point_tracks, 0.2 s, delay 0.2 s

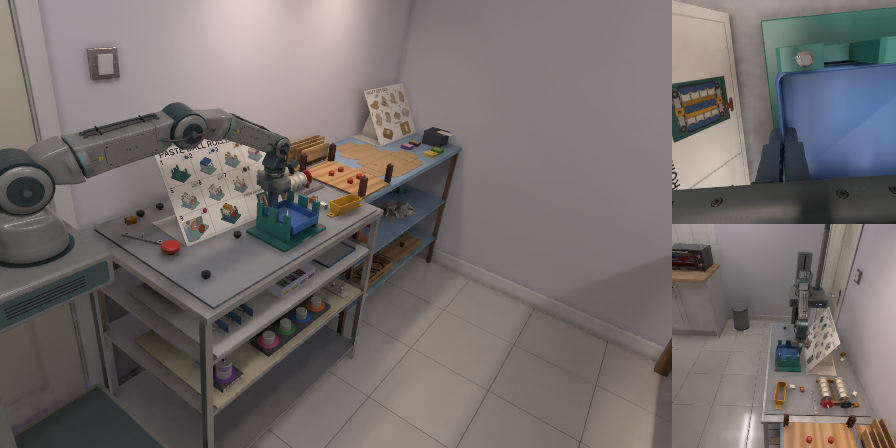R -216 -55 1568, -12 87 48, 81 37 -46, 2. Base. Camera 804, 12 -87 -48
0: (273.4, 174.4, 1.510)
1: (268.9, 205.8, 1.573)
2: (273.8, 208.1, 1.563)
base: (0.000, 0.000, 0.000)

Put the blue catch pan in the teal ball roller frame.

0: (272.5, 180.9, 1.523)
1: (268.1, 211.7, 1.586)
2: (273.1, 214.1, 1.575)
